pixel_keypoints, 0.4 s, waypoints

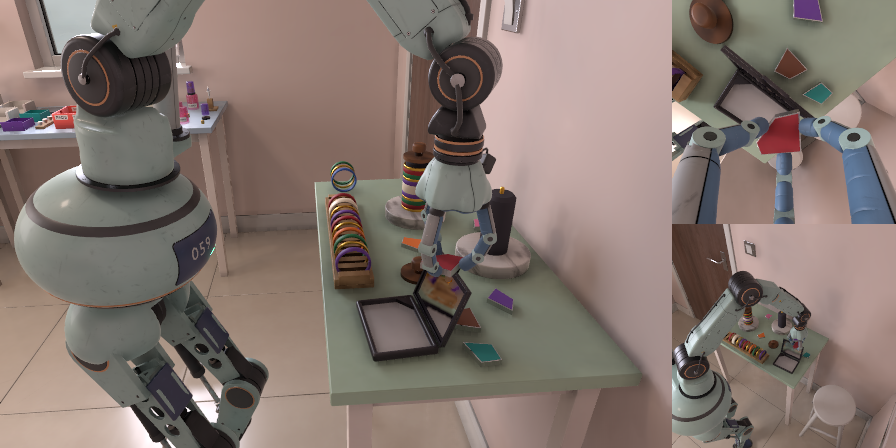R 154 48 654, 2 88 47, 32 44 -84, 37, tips 0 -27 147, 22 13 147, -23 14 146. Base. Camera 494, -2 -89 -46

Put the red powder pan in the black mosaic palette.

R575458594573553575567575599t500507498i494496498m505496498 B500500500
